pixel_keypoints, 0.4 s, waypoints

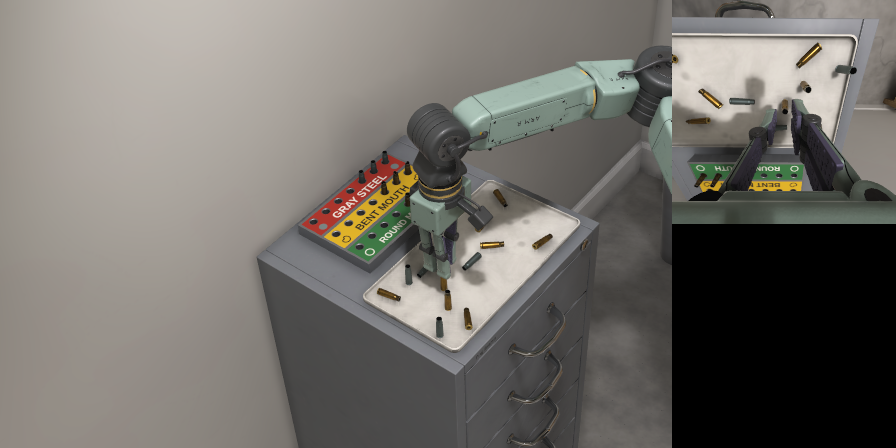R 166 54 1602, 10 72 69, -66 56 -50, 19. Base. Camera 1998, -10 -73 -68

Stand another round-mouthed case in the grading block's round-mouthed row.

R603488514613560513599582513 B500500500
